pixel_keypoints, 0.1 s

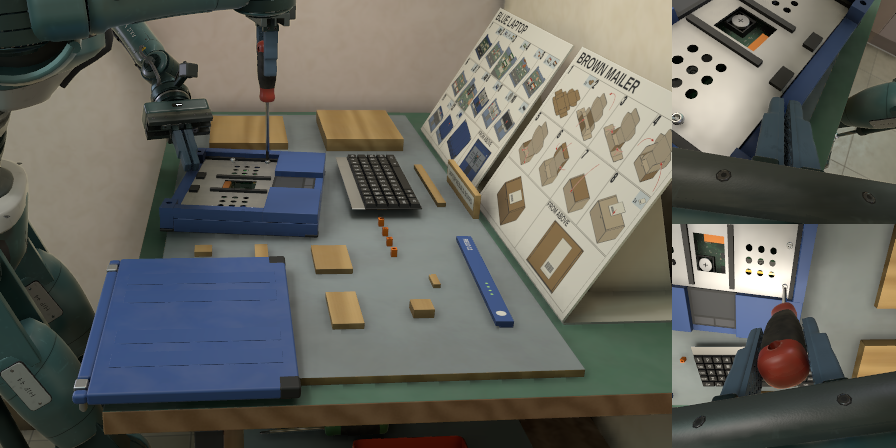R -115 -262 1451, -3 93 36, -32 -35 88, 33. L -244 -104 1466, 32 81 -49, -91 13 -39, 3. Base. Camera 506, 3 -93 -37

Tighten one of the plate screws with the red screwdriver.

R430154499439266508423261492 L338330502347412502362409503 B500500500
